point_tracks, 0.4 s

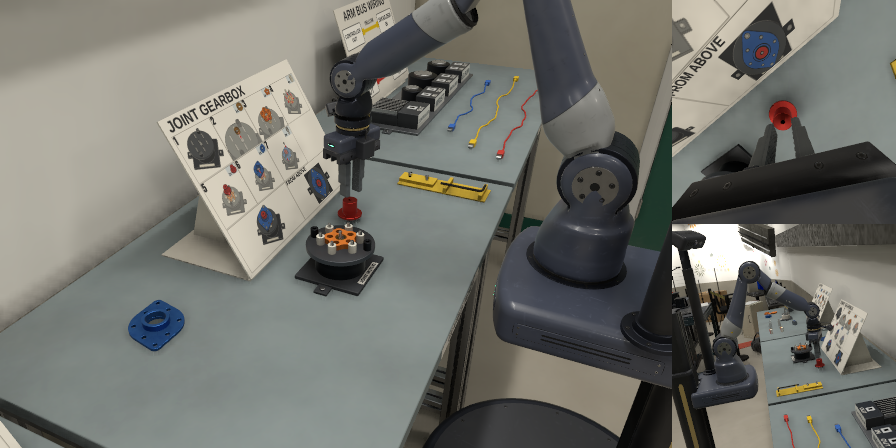R 30 -72 1136, -1 86 51, 71 -35 60, 23. Base. Camera 584, 0 -86 -51
0: (351.5, 129.7, 1.075)
1: (342.4, 190.1, 1.123)
2: (357.7, 183.2, 1.149)
base: (0.000, 0.000, 0.000)

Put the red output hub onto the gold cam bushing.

0: (351.0, 143.9, 1.088)
1: (338.0, 204.9, 1.129)
2: (360.8, 194.2, 1.169)
